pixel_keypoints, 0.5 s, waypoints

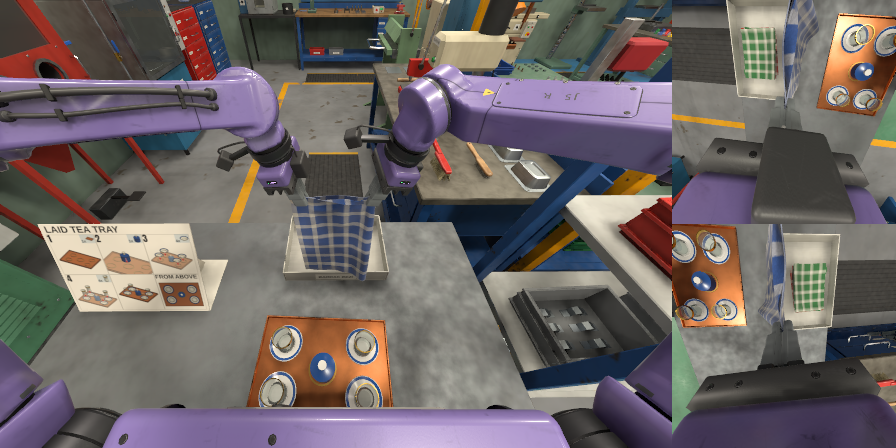R 79 -54 476, -25 51 82, -14 -86 49, 3. L -75 -53 476, 21 51 83, -13 86 -49, 3. Base. Head 0 50. Camera 1543, 0 -64 -77

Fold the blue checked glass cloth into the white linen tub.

R556376637533434631532426619 L449376636469434629470425617
